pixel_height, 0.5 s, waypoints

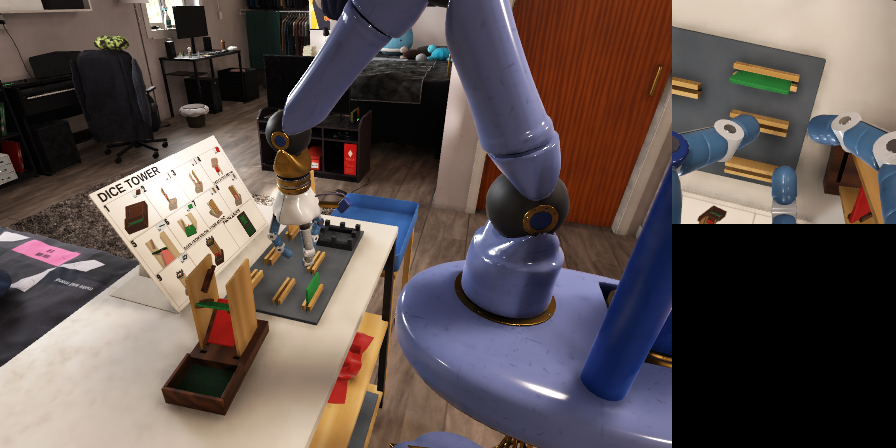R -70 436 665, 3 99 10, -60 10 -79, 37, tips 0 -27 146, 23 13 146, -23 13 146. Base. Camera 594, 0 49 87, 100 0 0

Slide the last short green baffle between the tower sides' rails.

R312260113488521504501i500500500m500500500
